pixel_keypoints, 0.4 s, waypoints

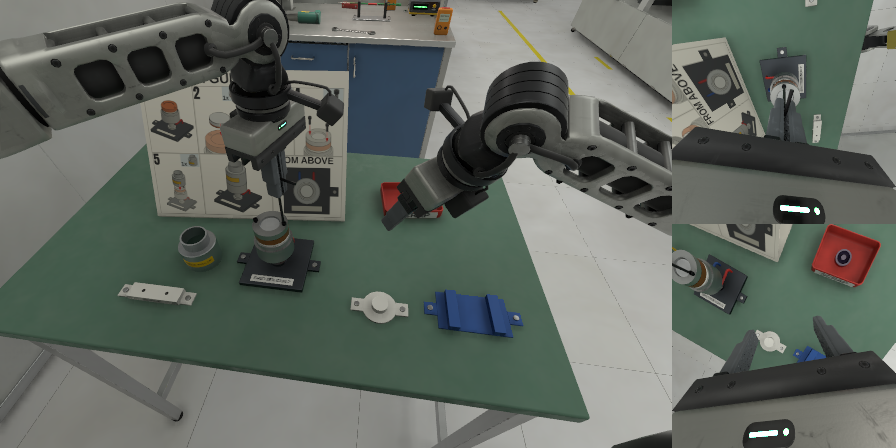R 113 -22 453, -23 36 91, 83 -41 37, 78. L -89 -56 461, -1 68 73, -45 65 -61, 3. Base. Head -12 47. Camera 498, 0 -68 -73

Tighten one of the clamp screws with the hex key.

R625412504550496501599458503 L428329501443448503439437497 B500500500
